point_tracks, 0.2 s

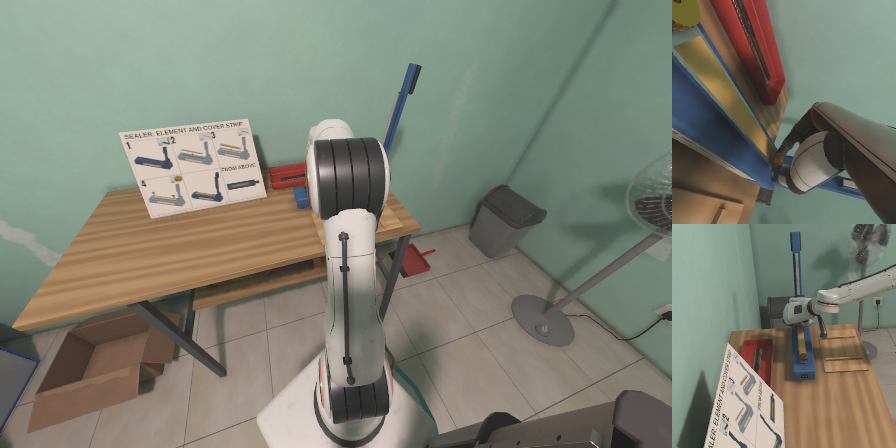R 107 -202 918, 70 45 56, -13 -68 72, 10, tips 20 42 177, 23 83 178, 9 63 90, -14 59 80, -31 59 73. Base. Camera 566, 0 -73 -69
0: (341.2, 154.5, 0.851)
1: (362.3, 174.9, 0.907)
2: (360.7, 171.0, 0.928)
3: (0.020, 0.042, 0.177)
4: (0.023, 0.083, 0.178)
5: (0.009, 0.063, 0.090)
6: (-0.014, 0.059, 0.080)
7: (-0.031, 0.059, 0.073)
base: (0.000, 0.000, 0.000)

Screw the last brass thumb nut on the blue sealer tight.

0: (340.8, 152.8, 0.862)
1: (361.7, 174.0, 0.911)
2: (361.4, 171.4, 0.926)
3: (0.024, 0.068, 0.169)
4: (0.026, 0.062, 0.169)
5: (0.009, 0.064, 0.089)
6: (-0.015, 0.060, 0.080)
